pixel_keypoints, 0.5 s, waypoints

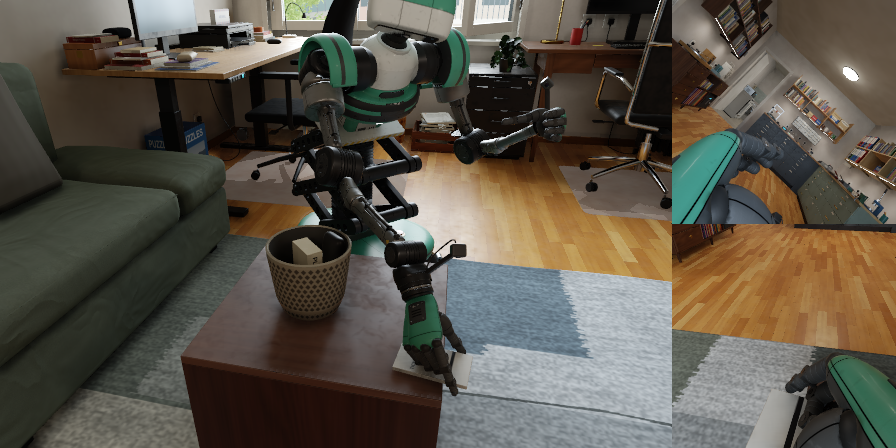R 213 254 819, 55 82 18, -36 42 -83, 59, tips 15 -3 125, 15 97 126, 7 44 74, -10 41 65, -21 39 59. L 429 -234 1044, -90 16 -41, -43 -12 89, 96, tips 15 12 123, 21 -106 124, 4 -106 125, -13 -107 122, -28 -104 102. Camera 1071, -1 -90 -45

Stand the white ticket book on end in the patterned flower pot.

R584633500621692497615734503t500505500i500497501m499500497r500500496l501500496 L725338499668346499709341499
